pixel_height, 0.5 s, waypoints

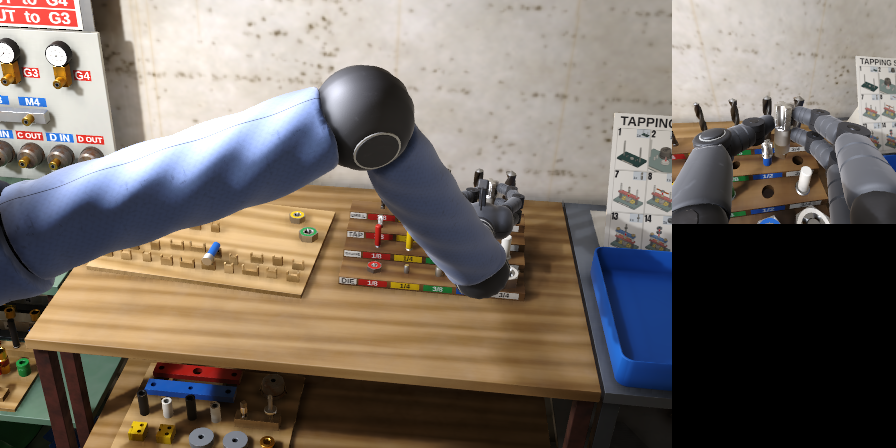R 305 791 1381, 28 14 95, 96 1 -29, 19, tips 0 -23 176, 15 20 178, -15 19 177. Base. Camera 967, 0 53 85, 100 -1 0

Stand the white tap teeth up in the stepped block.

R507207134504502498485t500518492i500485494m500486495 B500500500
